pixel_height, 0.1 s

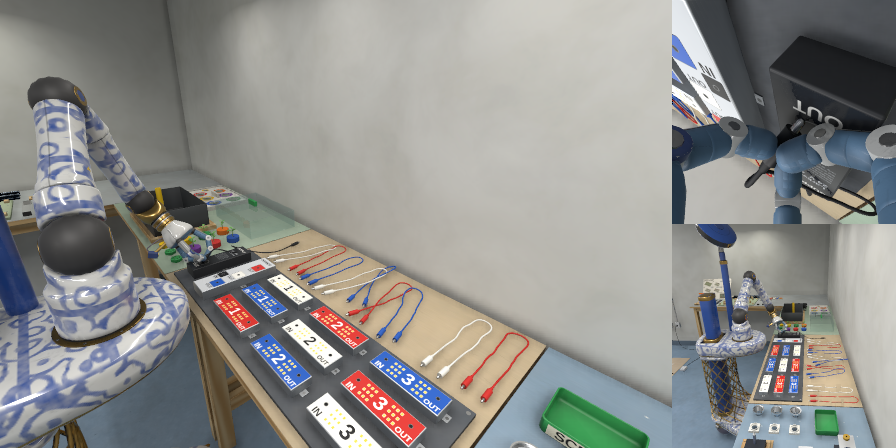R -395 481 890, 70 71 -7, -17 26 95, 4, tips 0 -14 133, 5 1 125, -8 8 134. Base. Camera 538, 1 37 93, 100 -1 0

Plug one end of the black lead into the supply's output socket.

R209261041502502500497t500505497i505505505m505494495 B500500500
